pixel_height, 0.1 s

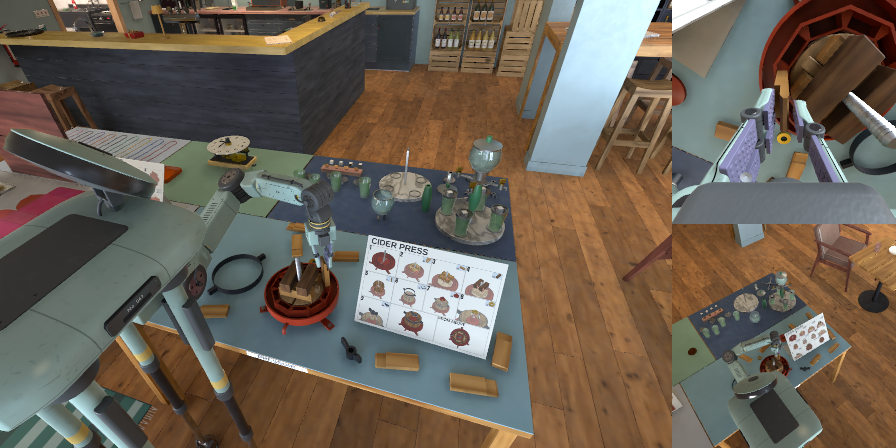R -71 782 809, 0 100 0, -95 0 -31, 20. Base. Camera 952, -2 62 79, 100 4 0

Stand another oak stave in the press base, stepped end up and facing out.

R322259170500500500502 B500500500
